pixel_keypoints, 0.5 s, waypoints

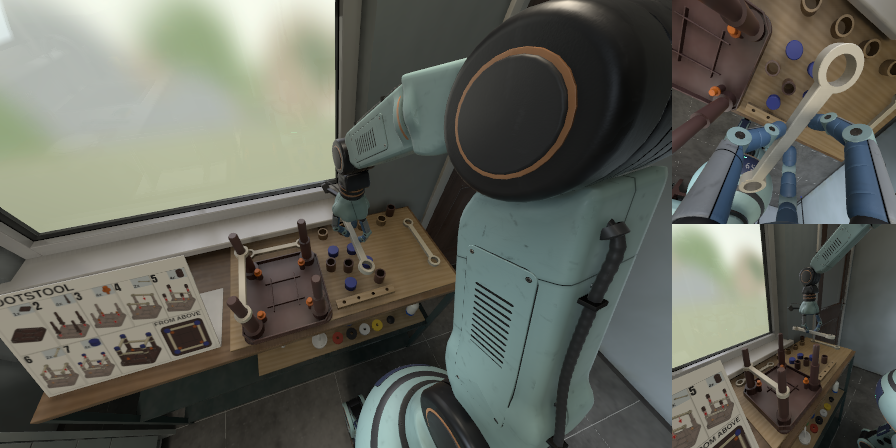R 38 25 656, 0 67 75, 96 -22 19, 34, tips 0 -5 145, 26 24 147, -26 24 147. Base. Camera 743, 0 -66 -75

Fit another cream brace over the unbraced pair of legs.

R462467399459519415476513413t500514491i500491499m500492499 B500500500
